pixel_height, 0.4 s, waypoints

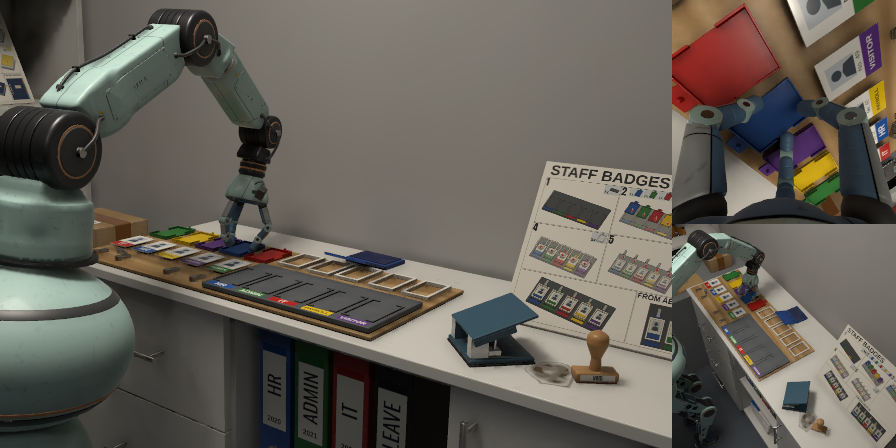R -207 444 1688, -18 96 -24, -98 -15 14, 47, tips 0 -35 146, 22 13 144, -27 20 146. Base. Camera 477, 0 23 97, 100 -2 0

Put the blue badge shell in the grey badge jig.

R237230061500500500485t500506498i500500500m505492498 B500500500
